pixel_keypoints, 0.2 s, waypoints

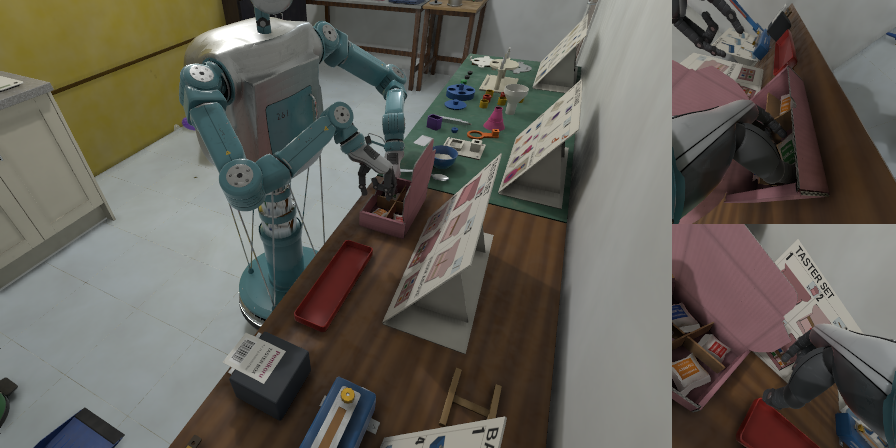R 108 -81 1023, 4 82 57, 90 22 -38, 34, tips 15 13 124, 15 80 125, 6 44 74. L 178 -98 1255, 11 80 59, 10 -60 79, 34, tips 15 -13 125, 15 -81 125, 7 -44 74. Base. Camera 772, -2 -76 -65

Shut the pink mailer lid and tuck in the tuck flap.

R543385502532446499548451505t500505500i500495500m500500499 L552398493553440496553456490t500499500i500499500m500500500 B500500500
